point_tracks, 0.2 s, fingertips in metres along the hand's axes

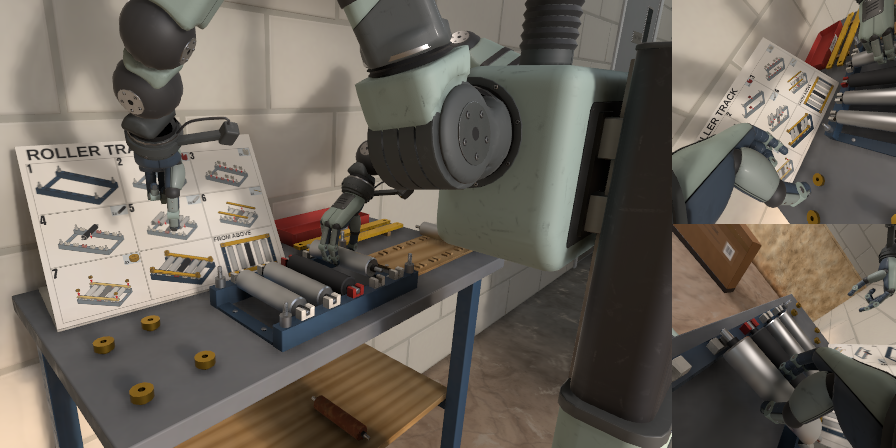R 11 60 864, -2 96 29, -71 19 -68, 30, tips 13 17 104, 20 60 106, 6 60 105, -8 36 47. L -226 -11 639, -1 95 30, 34 29 -90, 29, tips 13 -11 104, 12 -67 105, 5 -37 62, -8 -34 55. Base. Camera 375, 2 -96 -29
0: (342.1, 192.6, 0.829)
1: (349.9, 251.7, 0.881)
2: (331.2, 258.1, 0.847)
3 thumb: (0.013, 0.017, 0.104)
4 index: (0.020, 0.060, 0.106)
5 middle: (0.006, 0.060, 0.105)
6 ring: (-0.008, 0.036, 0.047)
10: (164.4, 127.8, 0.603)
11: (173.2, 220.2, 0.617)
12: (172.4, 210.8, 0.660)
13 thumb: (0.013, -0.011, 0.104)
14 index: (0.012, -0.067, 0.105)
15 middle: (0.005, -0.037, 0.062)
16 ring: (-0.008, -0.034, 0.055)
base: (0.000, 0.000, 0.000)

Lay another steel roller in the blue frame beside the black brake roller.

0: (342.0, 192.2, 0.829)
1: (347.2, 252.2, 0.875)
2: (334.1, 256.7, 0.851)
3 thumb: (0.015, 0.035, 0.100)
4 index: (0.019, 0.048, 0.103)
5 middle: (0.005, 0.053, 0.103)
10: (164.3, 127.8, 0.603)
11: (173.1, 220.2, 0.617)
12: (172.3, 210.8, 0.660)
13 thumb: (0.013, -0.010, 0.105)
15 middle: (0.005, -0.037, 0.061)
16 ring: (-0.008, -0.034, 0.054)
